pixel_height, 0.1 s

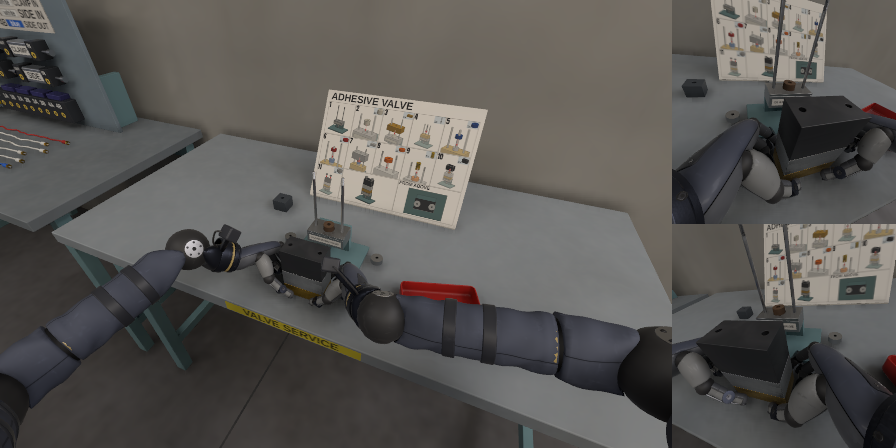R -31 521 428, -66 70 27, 38 0 92, 31, tips 15 16 124, 16 77 126, 7 45 62, -10 43 56, -22 42 51. L -86 521 451, 65 71 -28, -39 0 -92, 31, tips 16 -15 125, 14 -76 126, 7 -45 63, -10 -43 56, -22 -42 51. Base. Head 16 39. Camera 536, 0 63 78, 100 0 0

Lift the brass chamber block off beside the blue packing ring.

R326288022500500500508t500494500i500507500m500499506r500497503l501497503 L290276022500500500515t499512500i500485500m500500506r500504504l501502505
